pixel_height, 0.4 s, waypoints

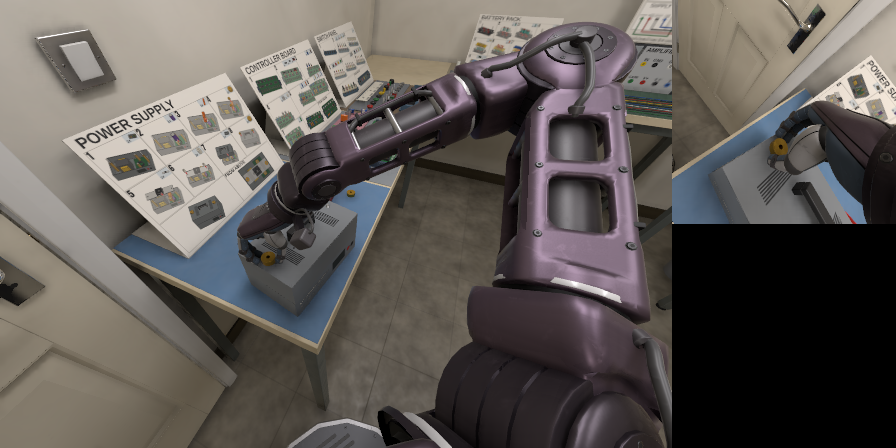R -117 351 264, 1 100 -1, -99 1 13, 25, tips 13 21 105, 20 58 105, 5 58 106, -8 34 54, -18 32 49. Base. Head -31 46. Camera 483, 0 72 70, 100 0 0

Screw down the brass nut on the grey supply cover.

R266255131500417501500t500500500i500500500m500500500r500500500l500500500 B500500500
